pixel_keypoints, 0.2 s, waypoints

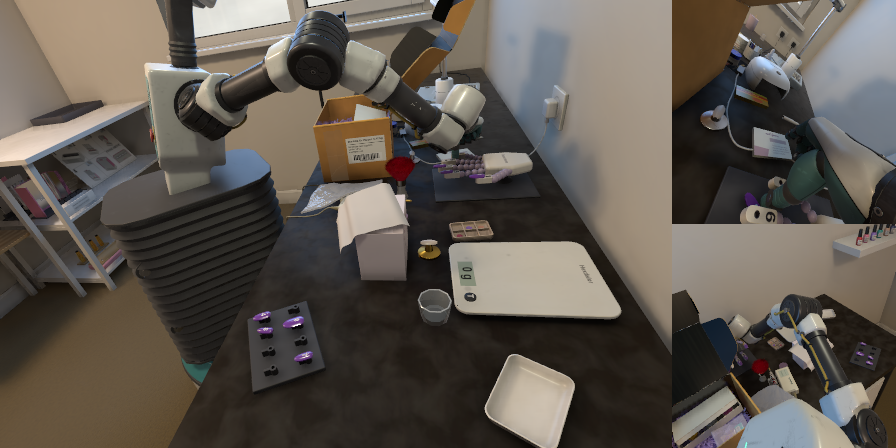R 320 -189 932, 23 67 71, 29 -74 60, 62, tips 16 -6 124, 15 100 126, 6 44 74, -10 40 66, -21 39 60. Base. Camera 1195, -16 -82 -55

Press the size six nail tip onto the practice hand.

R613334508613407510614381505t501500500i500500500m500500500r500500501l501500500 B500500500
